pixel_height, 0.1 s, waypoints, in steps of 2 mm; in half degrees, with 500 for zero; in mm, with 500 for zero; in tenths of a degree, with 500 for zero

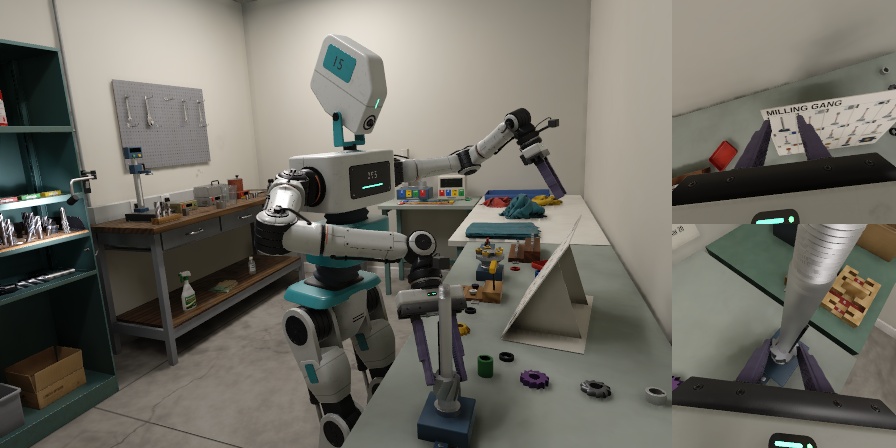R 174 444 750, 6 82 -57, -99 0 -10, 49. L 669 204 1334, 40 88 -26, -54 0 -84, 48. Base. Camera 1325, -1 19 98, 100 7 0

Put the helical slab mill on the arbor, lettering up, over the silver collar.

R445376440500500500515 L558192560500500500500 B500500501
